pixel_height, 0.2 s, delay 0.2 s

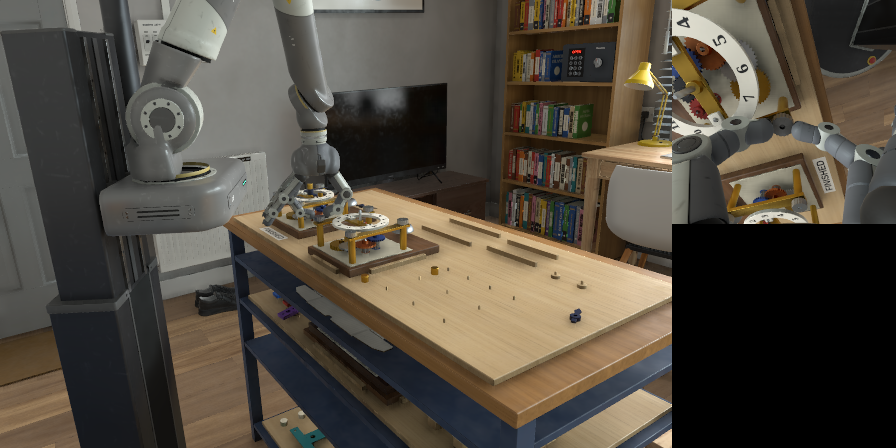R -59 352 1198, 0 100 0, -99 0 -13, 18, tips 0 -23 158, 30 120 161, 0 18 160, -30 120 160. Base. Camera 461, -1 30 95, 100 5 0

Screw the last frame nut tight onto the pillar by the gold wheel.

R318215109500602500485t500504498i500496502m500495498r500497503 B500500500
